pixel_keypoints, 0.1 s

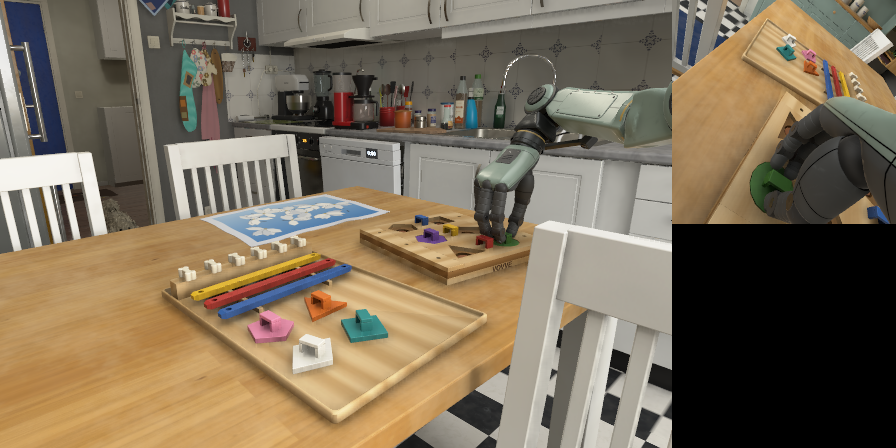R 325 13 876, 1 96 28, -86 15 -49, 24, tips 19 33 149, 31 77 150, 8 75 149, -13 50 71. Camera 321, -2 -96 -28

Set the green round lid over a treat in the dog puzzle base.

R671416498674504500656510497t501501500i500501500m500504500r500499507
